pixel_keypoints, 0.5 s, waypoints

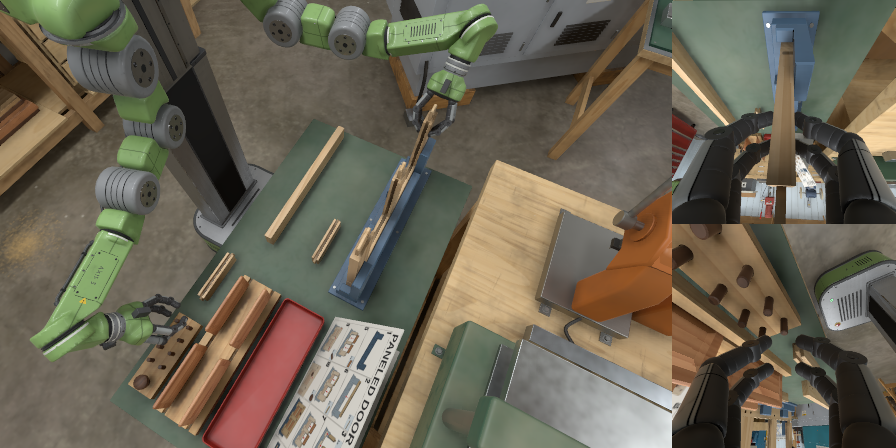R -409 235 875, 40 11 91, -57 -75 34, 26, tips 19 -21 147, 18 21 146, -18 21 147, -18 -21 147. L 245 -257 936, -31 79 53, 87 47 -18, 15, tips 19 15 145, 18 -16 145, -18 -15 145, -18 15 145. Base. Camera 972, 1 -42 -91

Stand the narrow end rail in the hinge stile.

R294648500343650499334624501t500500501i500500501m500500500r500499500 L609296512591363512584359509t500469482i500542471m500543471r500458472 B500500500
